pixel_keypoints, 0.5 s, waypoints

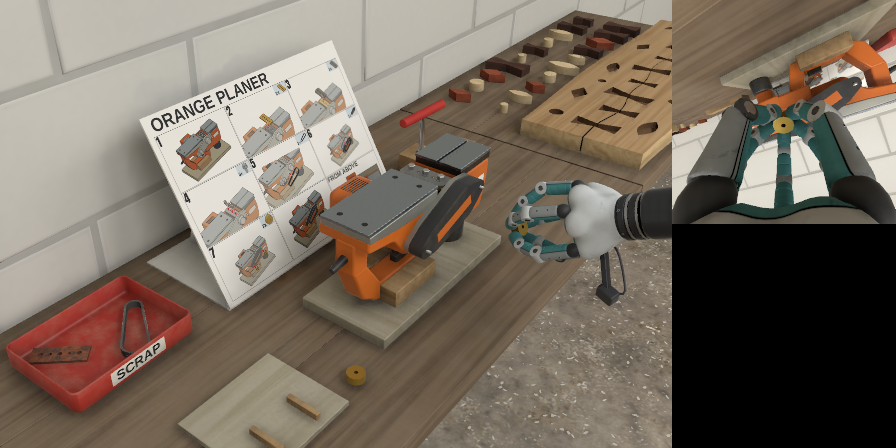R 264 4 1044, -69 8 72, -48 -79 -37, 20, tips 0 -18 146, 17 -5 147, 10 14 147, -10 15 146, -18 -6 146. Base. Camera 698, 0 -84 -54

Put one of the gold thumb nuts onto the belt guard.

R759506530679471509678456505t500513493i482504489m489484489r510484490l516506490 B500500500
